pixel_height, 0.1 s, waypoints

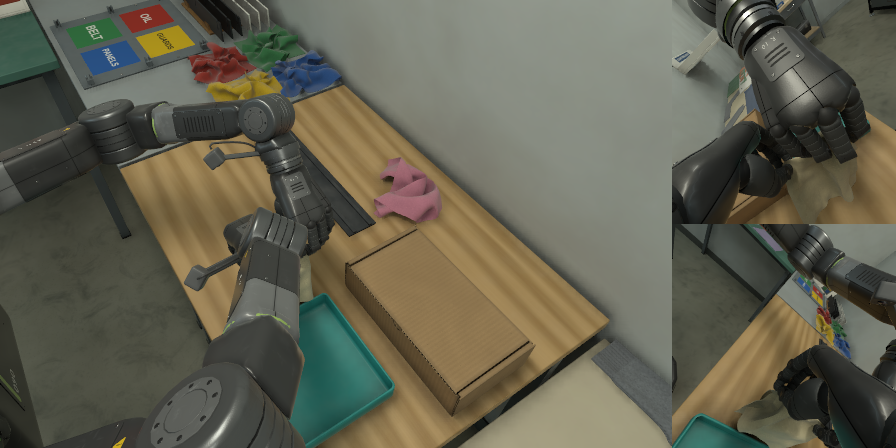R -140 690 502, 3 100 8, -51 -6 86, 0, tips 15 51 119, 23 55 124, 3 57 125, -13 53 122, -28 55 110. L -63 691 550, 2 100 -4, -51 5 86, 0, tips 16 -46 121, 21 -60 125, 5 -55 124, -13 -54 122, -28 -55 110. Base. Camera 841, 0 76 65, 100 0 0

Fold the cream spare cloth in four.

R251268151500501501500t504514492i497487495m501493497r500500500 L299246149500500500500t502479489i499517494m500504498r500499500l500500500 B500499500
